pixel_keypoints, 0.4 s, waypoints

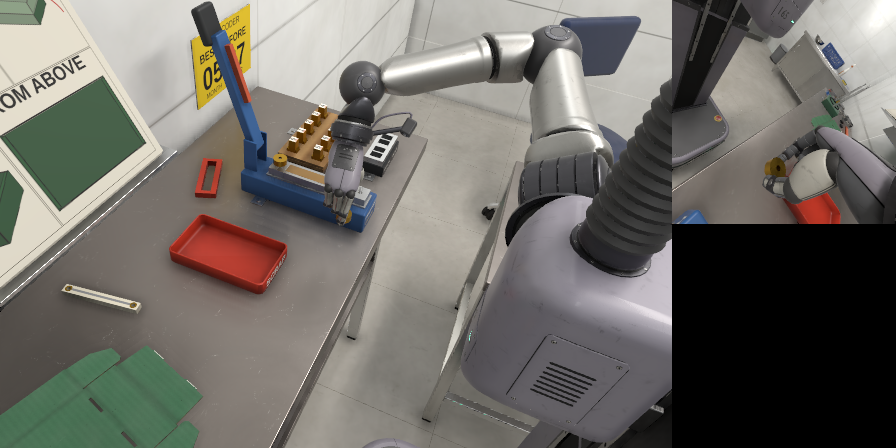R 12 -17 814, -10 71 70, -23 66 -71, 10, tips 13 23 104, 13 55 105, 6 37 54, -8 34 49. Base. Camera 645, 10 -72 -69

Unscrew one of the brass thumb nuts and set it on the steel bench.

R504472544498545534495558543t501517495i502484494m500501499r500501499 B500500500
